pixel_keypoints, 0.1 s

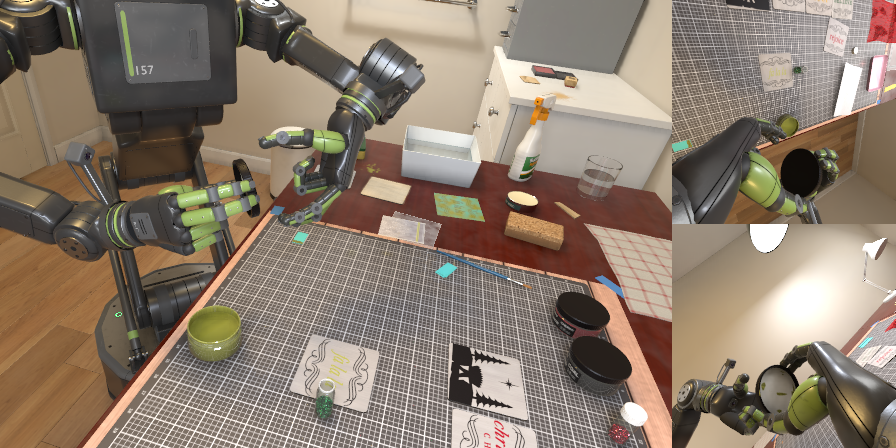R -122 -43 549, 90 -30 30, 37 19 -91, 68, tips 15 5 124, 24 88 125, 6 88 125, -10 43 56, -22 42 51. L -73 -56 565, -90 31 -31, -22 -93 -29, 88, tips 15 4 124, 24 -99 125, 6 -98 125, -10 -40 66, -21 -39 59. Camera 479, 10 -84 -54

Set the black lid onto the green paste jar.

R305490500398443489408453512t500517499i499492500m500490499r500500500l501499500 L509406489416381489436496487t500499500i500500500m500500500r500500500l500500500
